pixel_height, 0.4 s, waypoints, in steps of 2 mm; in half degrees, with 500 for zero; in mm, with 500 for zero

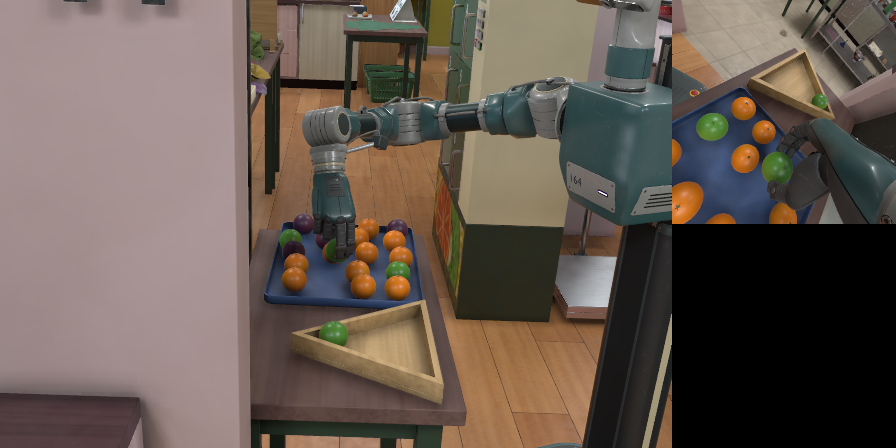R 24 564 1301, -4 98 21, 21 21 -95, 38, tips 15 20 124, 24 72 125, 7 73 125, -9 40 59, -21 40 53. Camera 1419, 1 37 93, 100 -3 0

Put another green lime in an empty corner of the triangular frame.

R370257432500509500485t501511498i499495499m500494498r500501498l500501498
